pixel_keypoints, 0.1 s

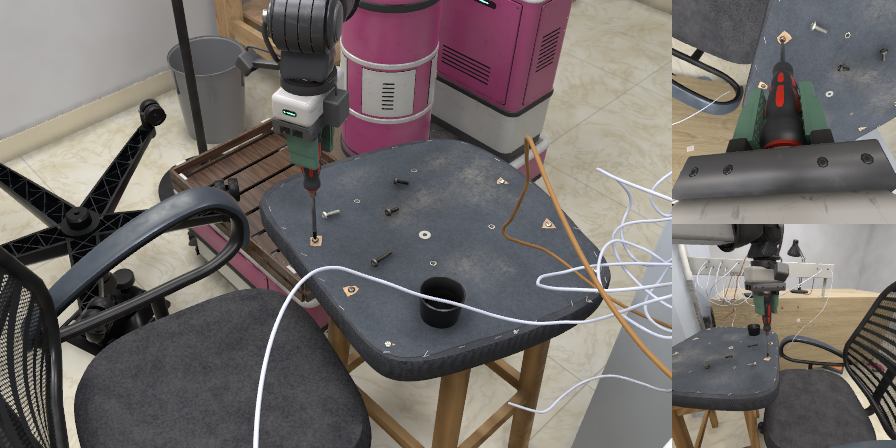R -31 -98 930, 2 72 69, 45 -62 64, 30. Camera 1399, -1 -73 -69

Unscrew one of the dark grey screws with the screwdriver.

R470274506475400515474386496
